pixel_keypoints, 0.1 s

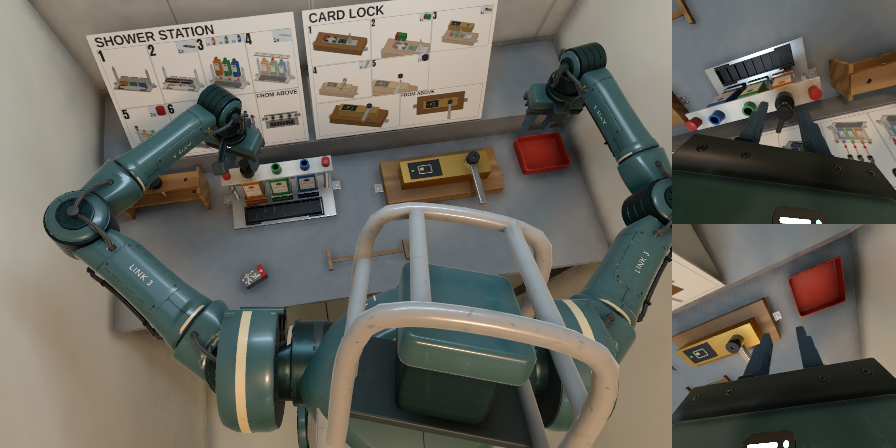R 455 -226 1041, 0 34 94, 100 -1 0, 34. L -203 -137 1007, 1 34 94, -94 -33 13, 44. Base. Camera 1089, 0 -35 -94

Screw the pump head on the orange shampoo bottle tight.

R722302500 L394358488392401486420402493 B500500500
